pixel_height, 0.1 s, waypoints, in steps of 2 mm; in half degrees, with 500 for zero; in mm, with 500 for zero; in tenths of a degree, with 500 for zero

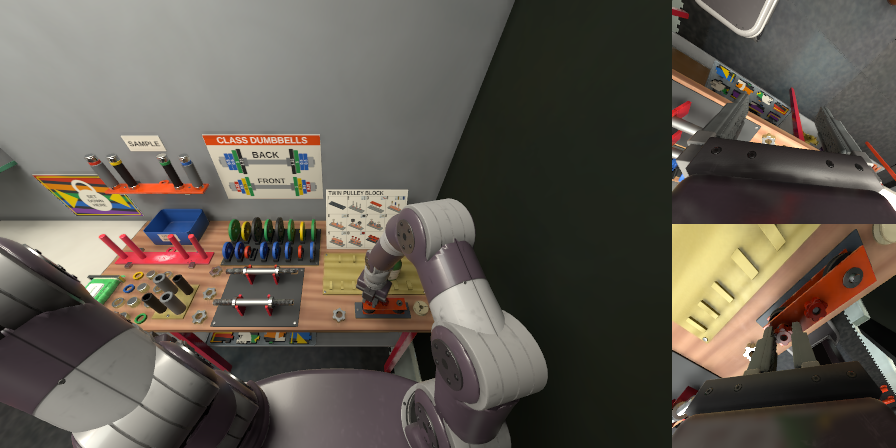R 115 707 356, 0 100 1, 86 0 -51, 24. L -401 632 142, 1 100 0, -91 0 -42, 94. Base. Camera 1535, 0 70 71, 100 0 0

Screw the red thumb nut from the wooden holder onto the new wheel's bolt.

R369299414500519500476 L170368451500500500500 B500500500
